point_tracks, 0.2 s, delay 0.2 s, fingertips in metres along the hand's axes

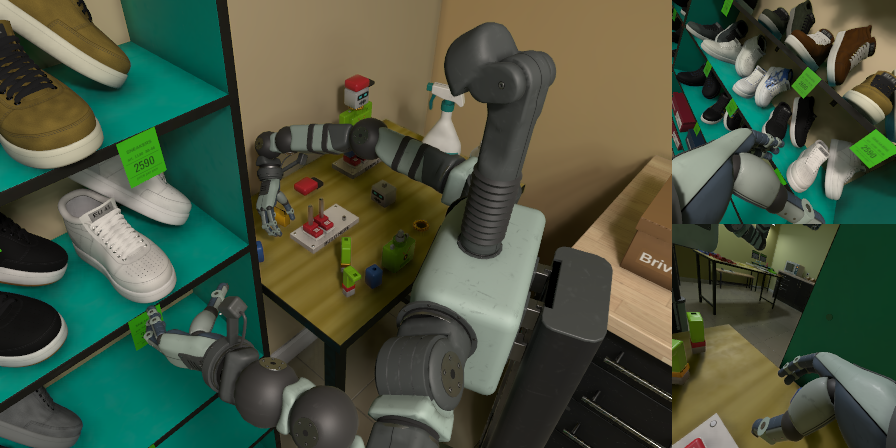R -130 1 1347, 42 81 40, -47 57 -67, 56, tips 13 5 105, 20 74 106, 6 73 105, -8 34 55. L -196 103 711, -16 -56 81, 94 -34 -5, 81, tips 13 10 103, 18 -89 104, 3 -89 105, -11 -90 102. Base. Camera 986, 1 -75 -66
0: (260.4, 182.7, 1.298)
1: (291.1, 214.7, 1.372)
2: (274.8, 232.2, 1.321)
3 thumb: (0.013, 0.005, 0.105)
4 index: (0.020, 0.074, 0.106)
5 middle: (0.006, 0.073, 0.105)
6 ring: (-0.008, 0.034, 0.055)
10: (180.2, 373.0, 0.613)
11: (222.1, 288.5, 0.708)
12: (151.6, 314.0, 0.713)
13 thumb: (0.013, 0.010, 0.103)
14 index: (0.018, -0.089, 0.104)
15 middle: (0.003, -0.089, 0.105)
16 ring: (-0.011, -0.090, 0.102)
base: (0.000, 0.000, 0.000)

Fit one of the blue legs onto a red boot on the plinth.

0: (261.6, 180.1, 1.311)
1: (292.1, 217.3, 1.364)
2: (268.5, 231.1, 1.324)
3 thumb: (0.013, 0.004, 0.105)
10: (180.0, 373.2, 0.613)
11: (221.9, 288.7, 0.708)
12: (151.3, 314.2, 0.713)
